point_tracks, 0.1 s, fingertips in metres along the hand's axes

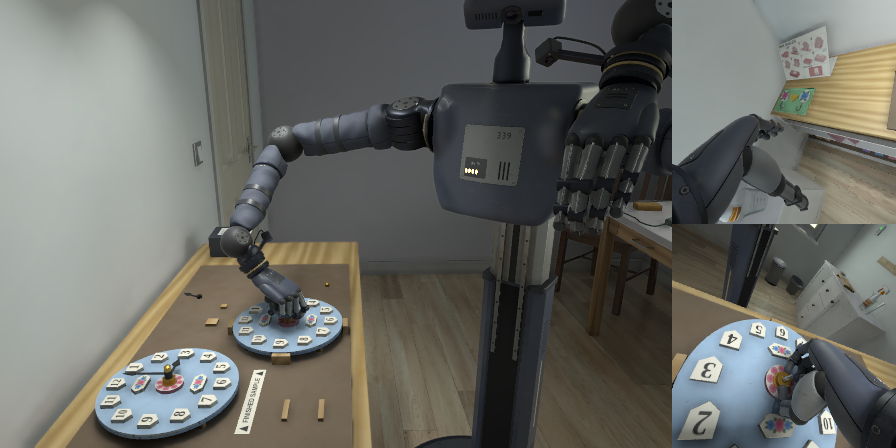R -115 227 1139, 5 93 37, 92 9 -37, 9, tips 16 30 107, 18 64 108, 6 43 71, -10 40 63, -21 39 58. L 277 -18 533, 2 95 30, 66 -24 71, 96, tips 15 12 123, 21 -106 124, 4 -106 125, -12 -107 122, -28 -104 102. Base. Camera 607, -2 -95 -30
0: (282.1, 273.3, 1.095)
1: (281.3, 317.0, 1.145)
2: (292.2, 319.0, 1.134)
3 thumb: (0.016, 0.030, 0.107)
4 index: (0.018, 0.064, 0.108)
5 middle: (0.006, 0.043, 0.071)
6 ring: (-0.010, 0.040, 0.063)
7 little: (-0.021, 0.039, 0.058)
10: (598.1, 96.4, 0.496)
11: (596.5, 196.8, 0.574)
12: (565.9, 219.6, 0.492)
13 thumb: (0.015, 0.012, 0.123)
14 index: (0.021, -0.106, 0.124)
15 middle: (0.004, -0.106, 0.125)
16 ring: (-0.012, -0.107, 0.122)
17 little: (-0.028, -0.104, 0.102)
base: (0.000, 0.000, 0.000)

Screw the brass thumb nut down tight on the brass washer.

0: (282.6, 273.4, 1.095)
1: (281.4, 317.2, 1.144)
2: (292.6, 318.8, 1.135)
3 thumb: (0.018, 0.028, 0.107)
5 middle: (0.006, 0.044, 0.074)
6 ring: (-0.010, 0.040, 0.066)
7 little: (-0.021, 0.039, 0.060)
10: (598.0, 96.1, 0.497)
11: (596.4, 196.4, 0.575)
12: (565.8, 219.1, 0.492)
